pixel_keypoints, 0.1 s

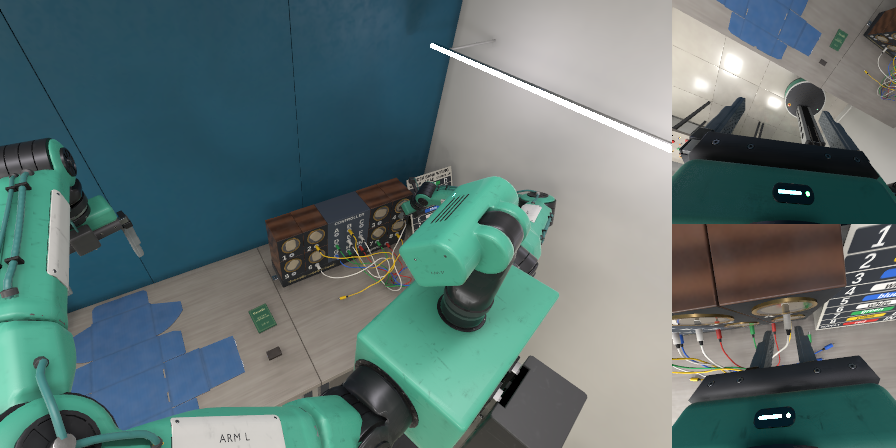R 293 -40 1554, -22 35 91, 88 -34 34, 31. L -403 75 634, -1 71 70, 71 -49 50, 110. Base. Camera 1283, 1 -71 -70

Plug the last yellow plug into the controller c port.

R579470471561492471569485473 L233489498304534498227596498 B500500500
